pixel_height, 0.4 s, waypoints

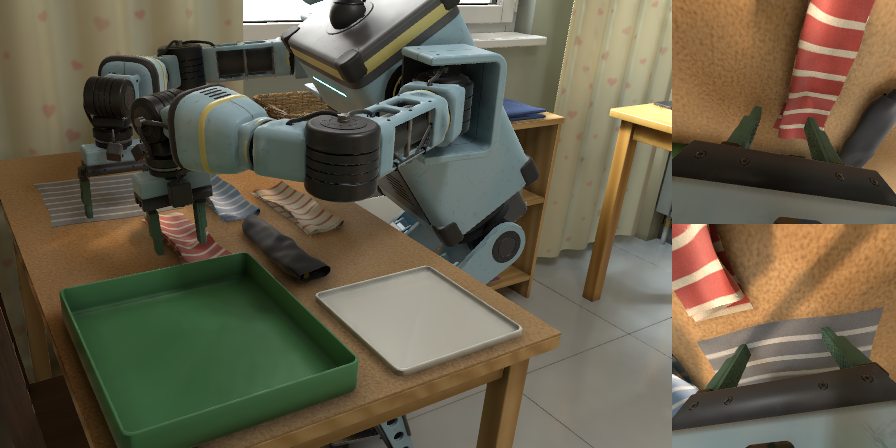R -386 492 1174, 0 100 0, -85 0 -52, 100. L -229 468 982, 7 100 3, 85 -8 52, 60. Base. Camera 506, 2 40 92, 100 -5 0

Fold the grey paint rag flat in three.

R118194035500500500500 L176225059498500504500 B500500500
